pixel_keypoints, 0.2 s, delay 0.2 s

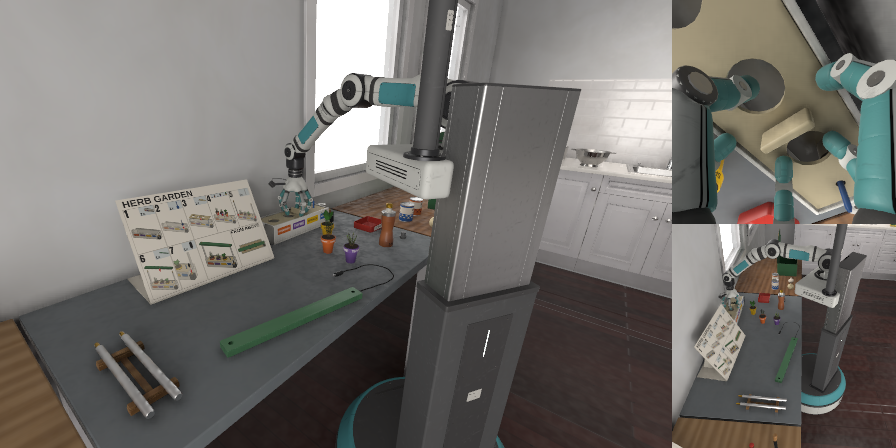R -178 -62 1459, -4 93 36, 62 -26 74, 74, tips 0 -45 147, 51 -18 146, 27 37 146, -27 37 147, -51 -17 145. Base. Camera 547, 4 -94 -35

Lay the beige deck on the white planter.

R458432482451476485465470479t500500500i505500501m500500500r500500500l494500502 B500500500
